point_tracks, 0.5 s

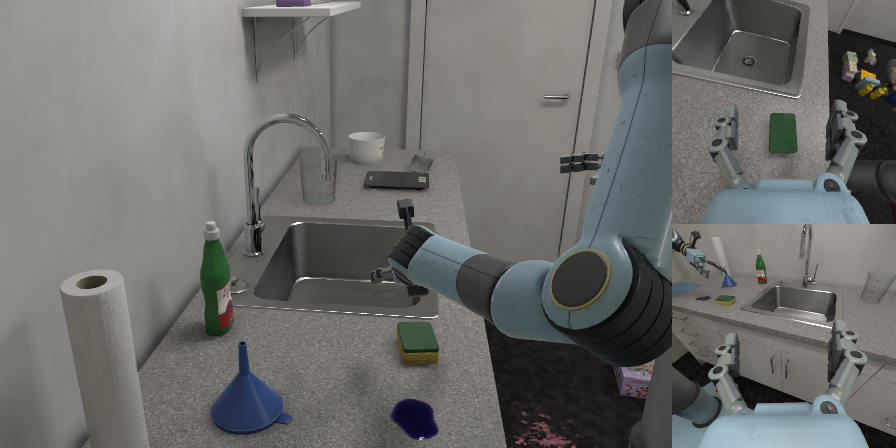R 585 -125 1448, -96 23 -15, -23 -39 89, 104. L 132 91 1044, 8 21 98, 99 -11 -6, 104. Camera 1537, -1 -93 -37
0: (617.8, 161.5, 1.466)
1: (589.6, 180.1, 1.393)
2: (559.7, 164.5, 1.504)
10: (413.5, 265.1, 0.927)
11: (445.4, 270.8, 1.040)
12: (375.1, 278.1, 1.047)

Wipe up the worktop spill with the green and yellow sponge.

10: (421.4, 283.0, 0.931)
11: (452.8, 302.2, 1.037)
12: (381.8, 299.7, 1.048)
